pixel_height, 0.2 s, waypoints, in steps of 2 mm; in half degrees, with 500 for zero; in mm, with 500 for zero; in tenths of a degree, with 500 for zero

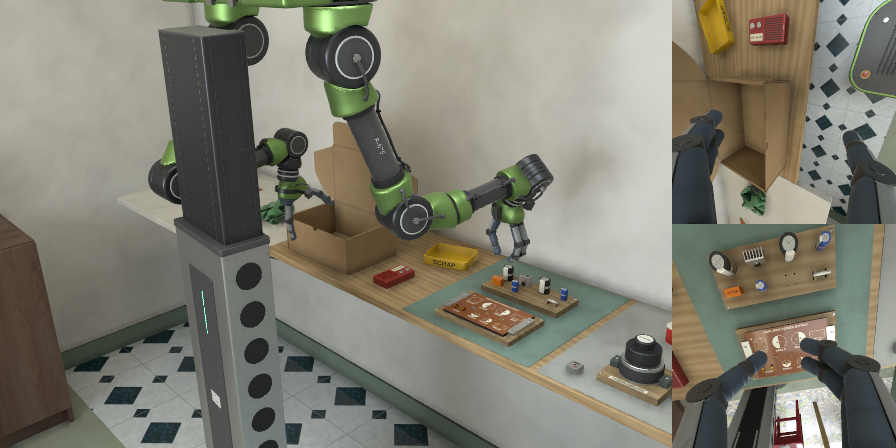R 398 731 1620, 0 100 0, 57 0 -82, 36, tips 0 -27 146, 12 26 147, -12 26 147. L -108 698 1851, 39 87 30, -69 49 -53, 126, tips 0 75 145, 12 -74 147, -12 -74 147. Base. Camera 1721, -2 36 93, 100 5 0

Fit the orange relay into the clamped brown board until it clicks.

R505251495500500500501t500500500i500500500m500500500 L309216511500500500500 B533518525
